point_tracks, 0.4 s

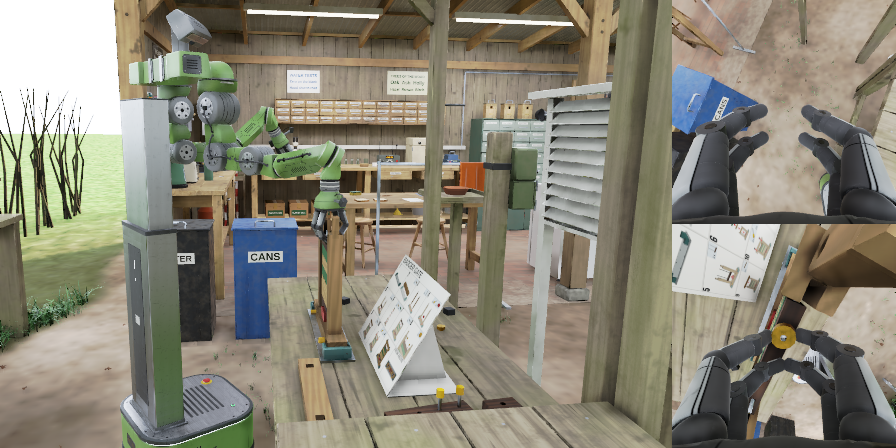R -21 45 1652, -1 98 17, -85 8 -53, 21, tips 18 -19 146, 18 19 146, -18 6 141, -18 -6 141. L -231 -317 2628, 37 73 58, 48 38 -79, 37, tips 18 27 147, 18 -26 146, -18 -26 146, -18 26 146. Base. Camera 1364, 1 -98 -18
0: (328.6, 199.0, 1.631)
1: (333.8, 237.1, 1.662)
2: (322.5, 238.3, 1.641)
3: (0.018, -0.019, 0.146)
4: (0.018, 0.019, 0.146)
5: (-0.018, 0.006, 0.141)
6: (-0.018, -0.006, 0.141)
10: (277.4, 138.1, 2.559)
11: (290.2, 160.0, 2.606)
12: (285.5, 156.6, 2.651)
13: (0.018, 0.027, 0.147)
14: (0.018, -0.026, 0.146)
15: (-0.018, -0.026, 0.146)
16: (-0.018, 0.026, 0.146)
base: (0.000, 0.000, 0.000)

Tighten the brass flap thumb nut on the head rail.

0: (333.0, 198.9, 1.633)
1: (336.9, 237.7, 1.651)
2: (328.4, 237.3, 1.656)
3: (0.018, -0.014, 0.145)
4: (0.018, 0.011, 0.144)
5: (-0.018, 0.010, 0.144)
6: (-0.018, -0.010, 0.144)
13: (0.018, 0.026, 0.147)
14: (0.018, -0.026, 0.147)
